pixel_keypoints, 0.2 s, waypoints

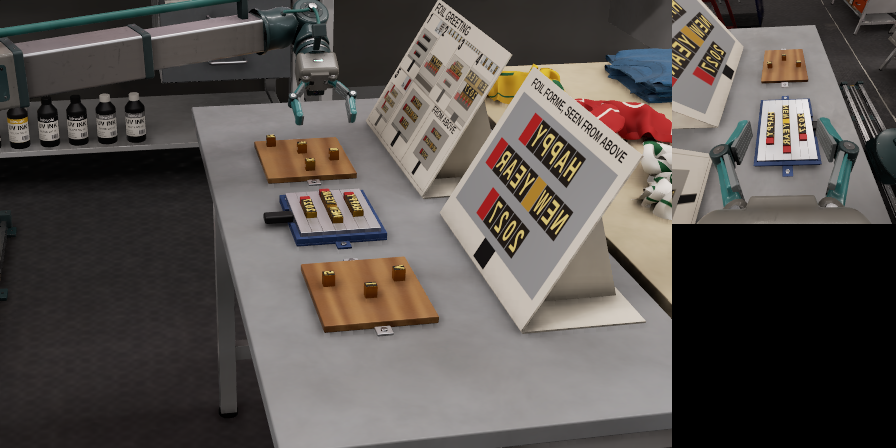R -17 -186 1948, 16 81 -56, -98 6 -19, 80. Base. Camera 808, 2 -91 -42

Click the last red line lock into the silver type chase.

done
